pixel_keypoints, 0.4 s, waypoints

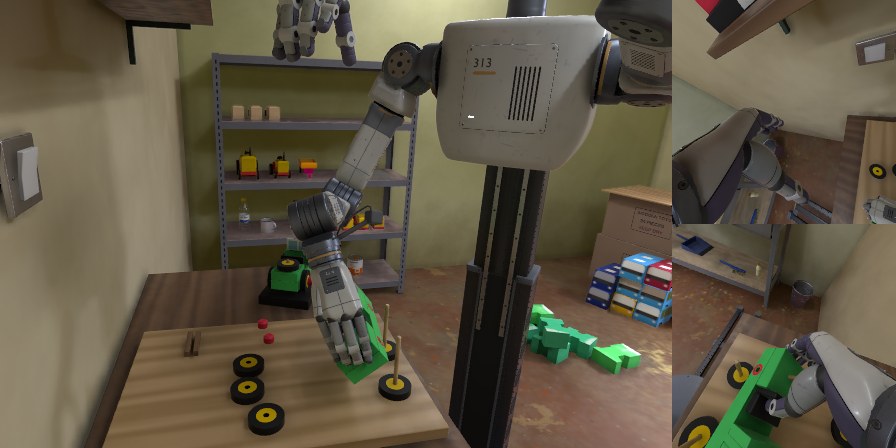R 39 194 763, 26 85 47, 14 45 -88, 71, tips 13 6 125, 21 93 127, 4 92 125, -13 91 121, -28 91 109. L -17 -183 472, -3 95 30, 55 -23 80, 96, tips 15 12 123, 21 -106 124, 4 -106 125, -13 -107 122, -28 -104 102. Base. Camera 1351, 3 -95 -30

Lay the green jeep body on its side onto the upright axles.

R487573489517626482527667499t500534495i500483501m501480497r501493500l500502500 L487097499 B500500500
